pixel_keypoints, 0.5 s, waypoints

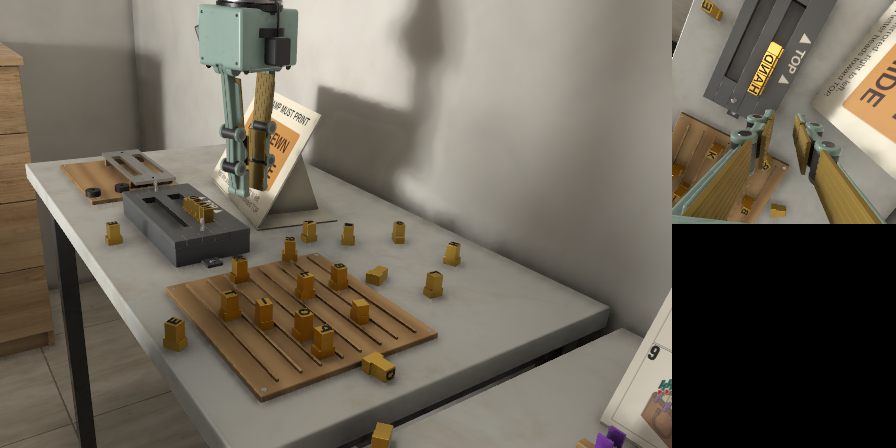R -131 -71 903, -6 93 37, 56 -27 78, 28. Camera 369, 6 -93 -36

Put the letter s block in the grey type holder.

R512319508505445504509431512
